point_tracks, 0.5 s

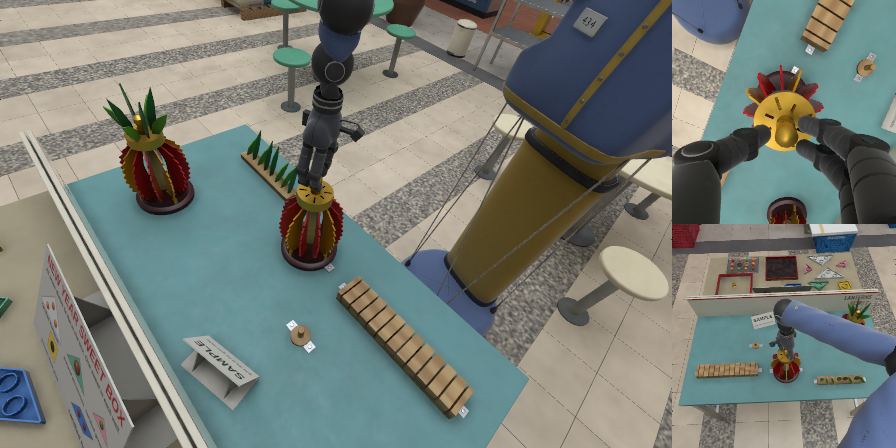R -43 -116 786, -14 66 73, -41 64 -65, 29, tips 0 -27 176, 15 25 178, -15 25 178. Base. Camera 813, 13 -64 -76
0: (322.7, 131.0, 0.697)
1: (321.5, 169.2, 0.802)
2: (312.2, 180.3, 0.769)
3: (0.000, -0.027, 0.176)
4: (0.015, 0.025, 0.178)
5: (-0.015, 0.025, 0.178)
base: (0.000, 0.000, 0.000)

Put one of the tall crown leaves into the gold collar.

0: (325.3, 112.9, 0.664)
1: (323.7, 155.2, 0.768)
2: (314.1, 166.2, 0.736)
5: (-0.015, 0.026, 0.179)
